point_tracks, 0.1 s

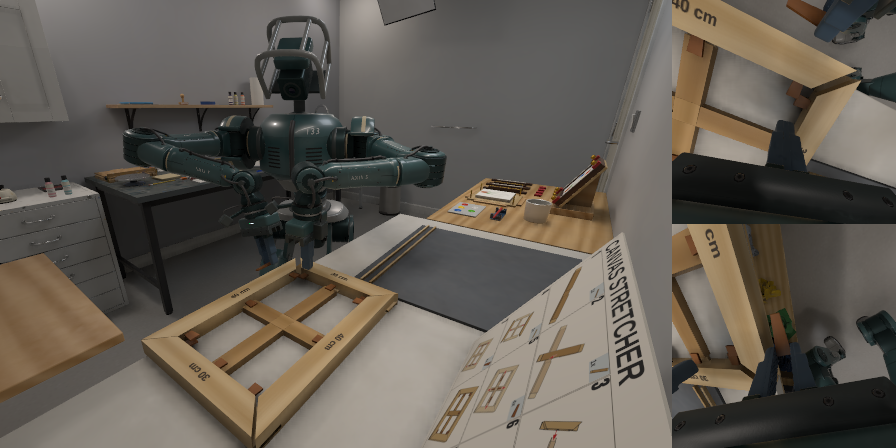R -174 94 830, 23 96 18, -79 8 61, 18. L -68 94 749, -3 92 39, 43 -34 84, 0. Base. Camera 422, 0 -94 -35
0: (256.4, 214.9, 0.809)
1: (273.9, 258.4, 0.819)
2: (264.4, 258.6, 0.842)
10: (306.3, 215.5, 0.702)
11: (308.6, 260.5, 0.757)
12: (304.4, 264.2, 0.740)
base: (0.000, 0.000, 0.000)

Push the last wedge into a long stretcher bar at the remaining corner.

0: (260.4, 206.8, 0.793)
1: (275.4, 251.3, 0.811)
2: (269.6, 251.7, 0.821)
10: (315.9, 217.2, 0.669)
11: (314.7, 261.6, 0.732)
12: (312.5, 266.3, 0.714)
base: (0.000, 0.000, 0.001)
